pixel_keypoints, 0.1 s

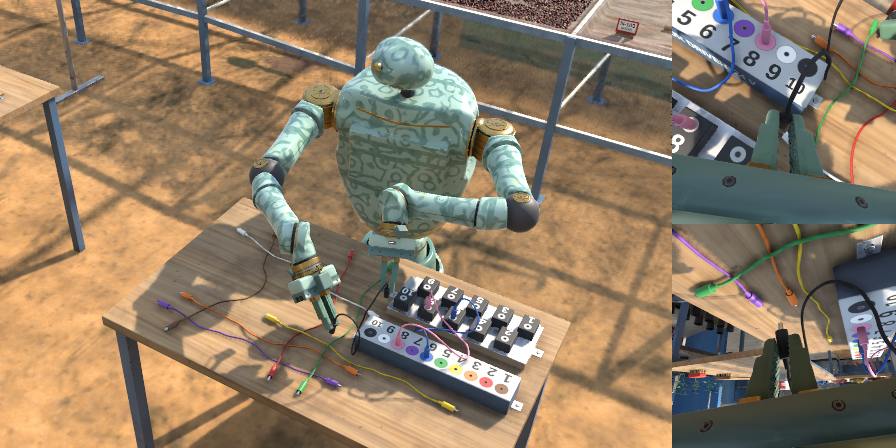R -11 223 1738, 39 92 1, 69 -30 66, 12. L 123 152 1848, -12 99 -6, -99 -11 10, 12. Base. Camera 1341, 4 -79 -61

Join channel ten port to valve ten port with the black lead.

R474571501491646503497641498 L556517501545590500554592501 B479472528
